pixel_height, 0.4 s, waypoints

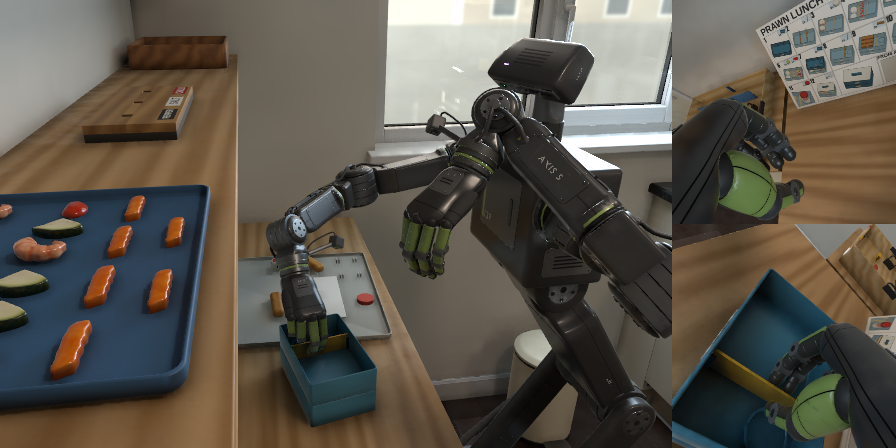R -46 658 930, 0 100 -2, 36 -2 -93, 13, tips 15 32 125, 24 61 125, 6 61 125, -10 40 65, -22 39 59. L 131 367 715, 1 100 0, 82 -1 58, 18, tips 15 -30 125, 21 -63 125, 5 -63 125, -12 -63 122, -27 -66 109. Base. Camera 740, 0 40 92, 100 0 0

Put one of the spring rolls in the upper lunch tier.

R311321130500501500500t500500500i500500500m500501500r500500500l501500501 L426260374500500500501t500500500i500500500r500500500l500500500 B500500500
